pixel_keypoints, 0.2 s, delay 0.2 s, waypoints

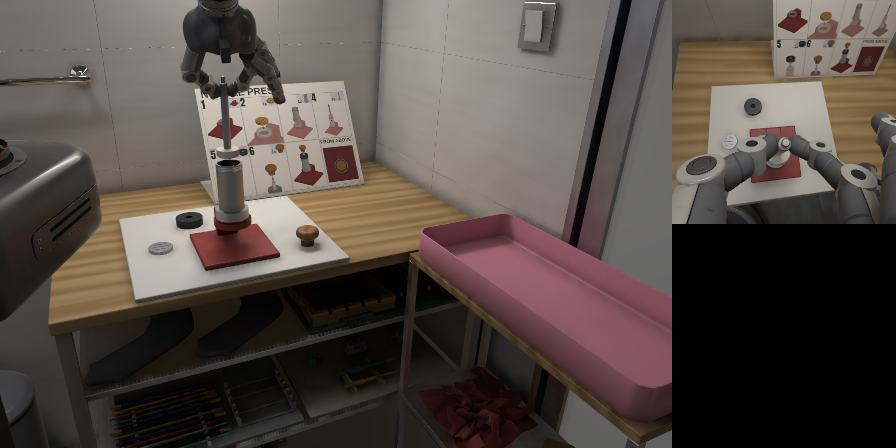R -201 -244 946, -14 48 86, 96 -15 24, 7, tips 0 -17 175, 30 97 176, 0 14 177, -30 95 176. Base. Camera 497, 2 -92 -40

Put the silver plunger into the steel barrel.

R385222503382301503393299502t500519491i500500500m500471485r500501500 B500500500
